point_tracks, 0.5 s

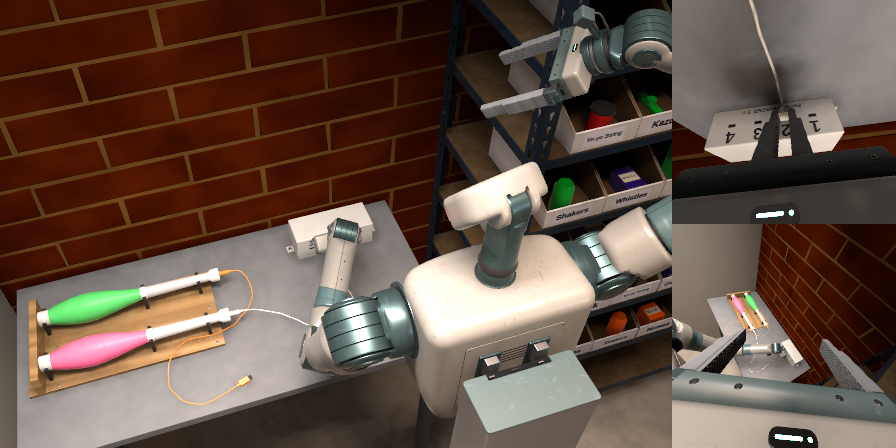R 290 -251 1234, -72 12 68, 35 -79 51, 128. L -19 66 2068, -16 16 97, -95 24 -19, 16. Base. Camera 1600, -2 -69 -73
0: (561.8, 63.2, 1.152)
1: (488.2, 111.2, 1.196)
2: (507.5, 54.4, 1.272)
10: (335.0, 239.7, 1.951)
11: (323.0, 246.8, 2.064)
12: (334.5, 243.8, 2.071)
base: (0.000, 0.000, 0.000)

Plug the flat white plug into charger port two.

0: (560.8, 62.4, 1.155)
1: (487.4, 110.3, 1.199)
2: (506.6, 53.7, 1.274)
10: (335.1, 240.4, 1.952)
11: (325.4, 246.1, 2.067)
12: (331.8, 244.5, 2.071)
